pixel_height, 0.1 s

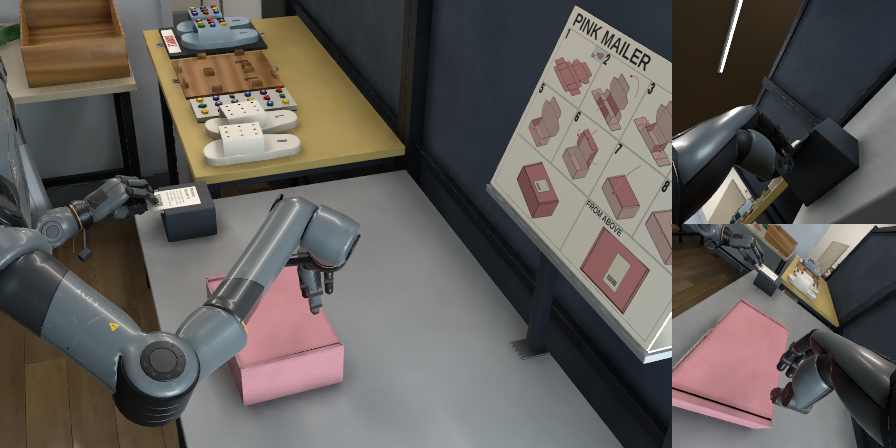R -31 889 1122, 1 100 0, -17 0 99, 26, tips 17 26 123, 25 68 125, 6 68 125, -14 68 121. L -401 974 1560, 61 49 62, -51 85 -17, 3, tips 17 -36 124, 24 -56 125, 6 -54 124, -13 -51 121. Base. Camera 1053, 1 55 84, 100 -1 0

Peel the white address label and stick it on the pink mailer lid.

R312297165500500500501t501500500i500499500m500500500r500500500 L147201079500500500497t501486496i499510497m500501499r500502500
